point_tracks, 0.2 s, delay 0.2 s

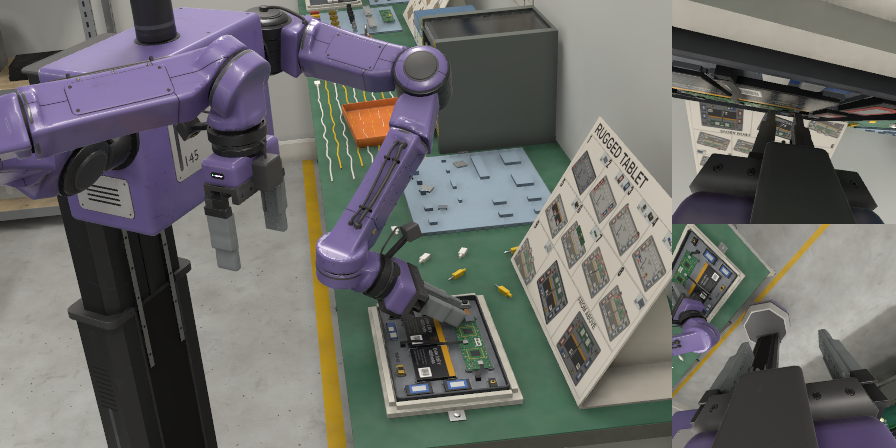R -102 19 1166, 8 88 46, -49 44 -75, 94. L 187 139 1520, 86 41 31, -10 -46 88, 24. Base. Camera 882, -8 -88 -46
0: (239.1, 148.5, 1.110)
1: (276.9, 218.0, 1.208)
2: (225.1, 260.2, 1.123)
10: (389.0, 280.9, 1.483)
11: (449.4, 302.8, 1.539)
12: (455.1, 317.6, 1.500)
base: (0.000, 0.000, 0.000)

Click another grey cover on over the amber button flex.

0: (238.8, 148.6, 1.110)
1: (276.6, 218.1, 1.208)
2: (224.8, 260.4, 1.123)
10: (389.1, 281.0, 1.483)
11: (450.0, 304.4, 1.535)
12: (454.6, 316.2, 1.504)
